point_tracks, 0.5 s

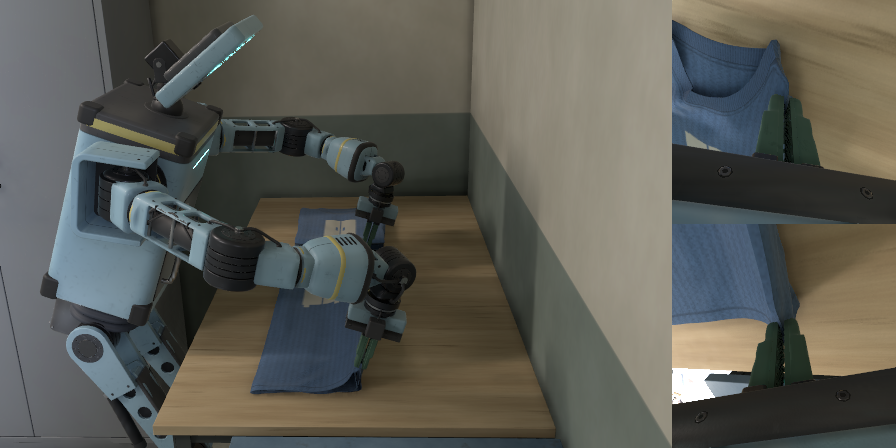R 51 273 1459, -27 90 34, 96 27 4, 4. L 87 51 2065, -27 90 33, 96 27 4, 4. Base. Camera 831, -3 -94 -34
0: (378.2, 308.2, 1.417)
1: (355.0, 358.4, 1.458)
2: (366.4, 361.5, 1.459)
10: (378.1, 202.3, 2.026)
11: (369.9, 242.3, 2.066)
12: (361.8, 240.1, 2.065)
base: (0.000, 0.000, 0.000)

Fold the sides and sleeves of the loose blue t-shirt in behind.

0: (392.3, 320.2, 1.424)
1: (368.2, 369.5, 1.464)
2: (378.1, 372.5, 1.465)
10: (387.6, 211.6, 2.033)
11: (378.0, 251.0, 2.074)
12: (370.4, 248.6, 2.072)
